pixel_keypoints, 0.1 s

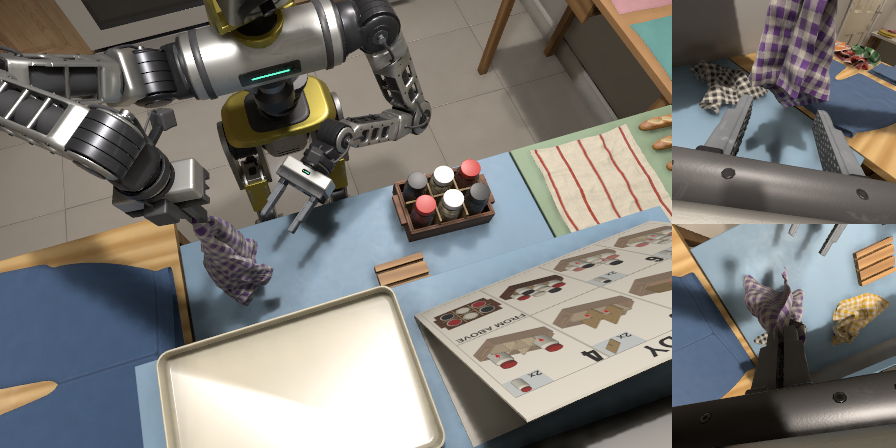R -211 -13 664, 17 35 92, 98 -17 -12, 3. L -114 -11 896, -54 83 -11, -83 -50 25, 58. Base. Camera 1849, -4 -39 -92

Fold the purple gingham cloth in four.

R317434500353488500370483499 L471417502427479498455502502
